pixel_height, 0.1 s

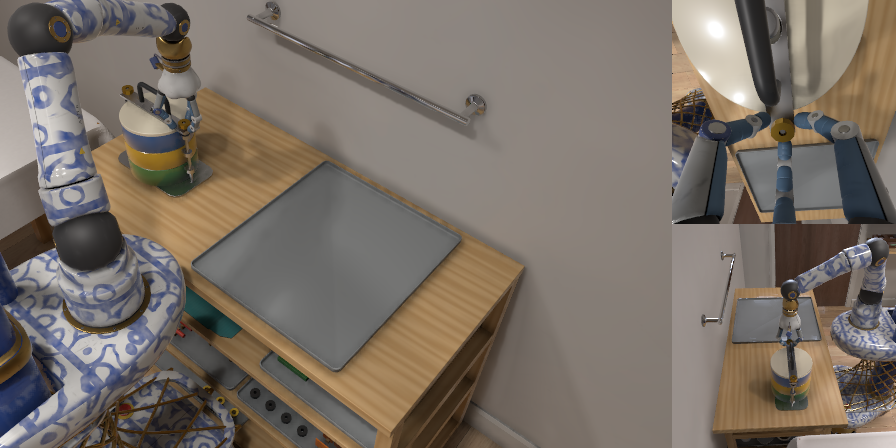R -298 930 1218, 0 100 0, 97 0 26, 32, tips 0 -26 146, 20 10 146, -19 12 146. Base. Camera 1121, 4 71 70, 100 -5 0

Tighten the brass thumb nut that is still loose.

R184122191500441499499t500501500i500501500m500500500 B500500500
